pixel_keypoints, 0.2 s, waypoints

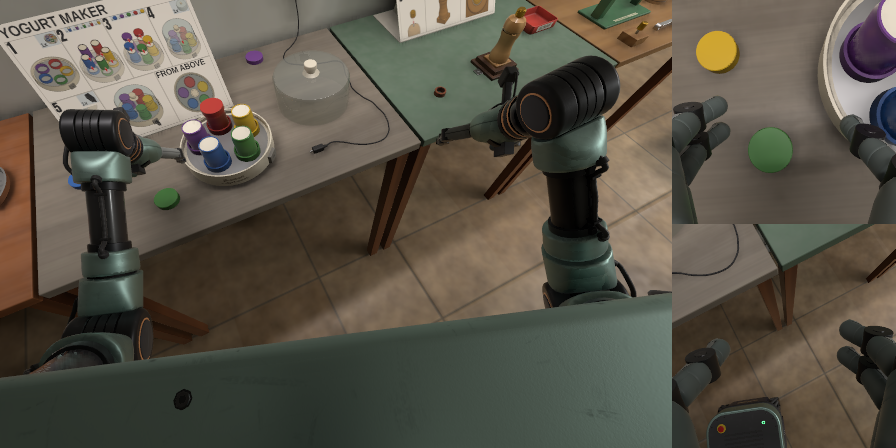R 255 -160 571, -1 -8 100, 100 -1 1, 86, tips 0 -52 146, 12 51 147, -12 51 147. L -411 -137 681, -22 0 97, 95 -24 22, 88, tips 0 54 146, 12 -52 147, -12 -52 147. Base. Camera 638, 0 -47 -88

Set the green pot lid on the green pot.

R667351501602374501660373501t500500500i500500500m500500500 L299421530347427526294442524t500500500i500500500m500500500 B500500500
